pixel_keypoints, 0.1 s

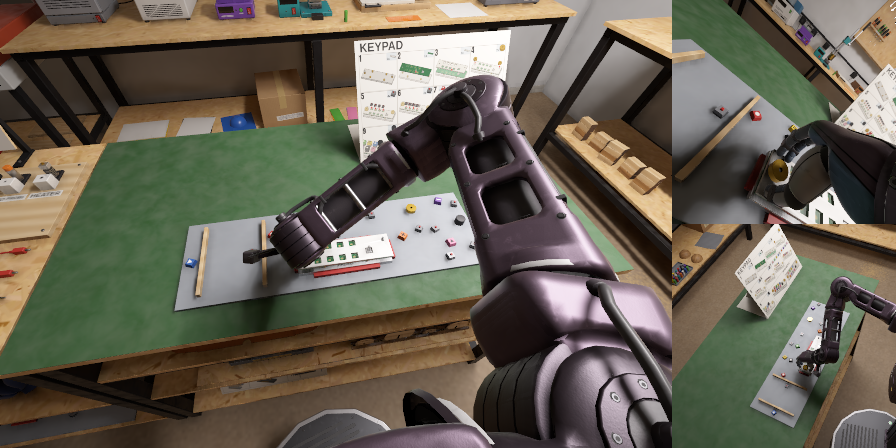R -70 58 607, 0 63 78, -6 -78 62, 36, tips 12 14 104, 20 62 105, 5 63 105, -8 34 51, -18 33 46. Base. Head -24 52. Camera 558, 0 -62 -78

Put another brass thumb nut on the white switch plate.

R459483498465555502466525495t500501501i500500500m500500500r500500503l500501503 B500500500 E501500
